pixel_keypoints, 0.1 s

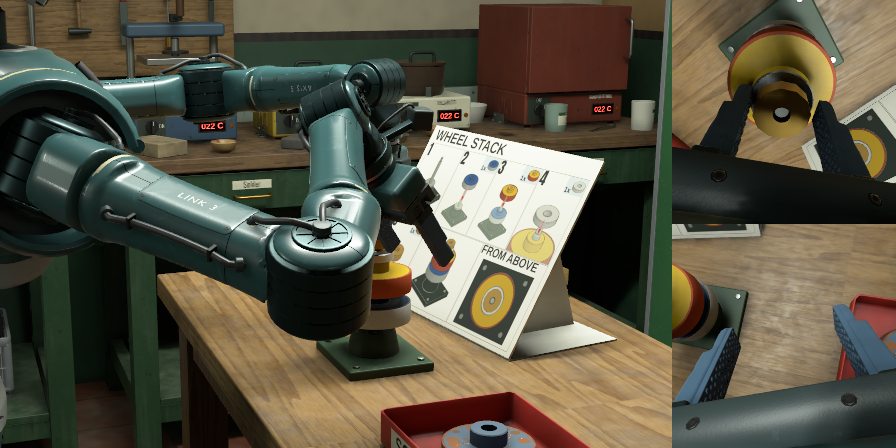R 93 27 1273, 46 69 57, 66 17 -73, 76. L 52 21 1457, 0 97 23, 46 -20 87, 50. Base. Camera 513, 0 -98 -22

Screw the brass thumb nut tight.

R533424500 L538389498543512501531530497 B500500500
